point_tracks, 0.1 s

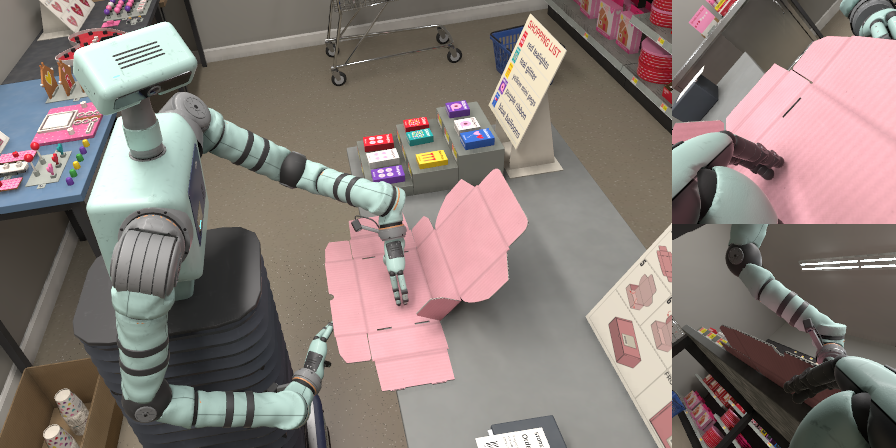R -10 276 1406, 45 -6 89, 17 -97 -15, 81, tips 13 -11 103, 18 89 104, 4 89 105. L 139 145 1416, 14 78 61, -14 -60 79, 81, tips 12 11 103, 18 -90 104, 3 -89 104. Base. Camera 1832, -12 -77 -63
0: (304.6, 355.9, 1.300)
1: (326.9, 363.4, 1.414)
2: (334.1, 322.1, 1.399)
3: (0.013, -0.011, 0.103)
4: (0.018, 0.089, 0.104)
5: (0.004, 0.089, 0.105)
10: (390.9, 246.4, 1.342)
11: (390.5, 271.2, 1.455)
12: (399.9, 300.6, 1.376)
13: (0.012, 0.011, 0.103)
14: (0.018, -0.090, 0.104)
15: (0.003, -0.089, 0.104)
base: (0.000, 0.000, 0.000)

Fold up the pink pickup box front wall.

0: (307.9, 349.1, 1.299)
1: (329.9, 357.4, 1.413)
2: (337.3, 316.0, 1.398)
3: (0.013, -0.010, 0.103)
10: (391.8, 250.0, 1.345)
11: (390.6, 273.0, 1.460)
12: (399.9, 303.4, 1.383)
13: (0.013, 0.010, 0.103)
14: (0.018, -0.089, 0.104)
15: (0.005, -0.090, 0.106)
